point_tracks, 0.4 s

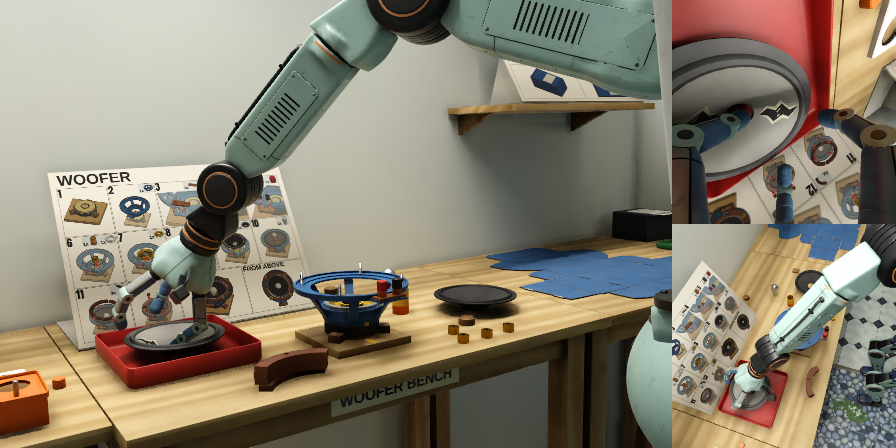R -273 148 1016, -51 80 32, -78 -59 21, 80, tips 0 -48 146, 41 24 146, -41 25 147. Base. Camera 321, -3 -99 -14
0: (187.6, 259.4, 0.978)
1: (176.4, 343.3, 1.006)
2: (127.6, 302.1, 1.026)
3: (0.000, -0.048, 0.146)
4: (0.041, 0.024, 0.146)
5: (-0.041, 0.025, 0.147)
base: (0.000, 0.000, 0.000)

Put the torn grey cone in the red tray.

0: (190.8, 238.0, 0.971)
1: (180.0, 323.5, 0.999)
2: (129.8, 281.6, 1.020)
3: (0.000, -0.049, 0.146)
4: (0.042, 0.024, 0.147)
5: (-0.041, 0.024, 0.147)
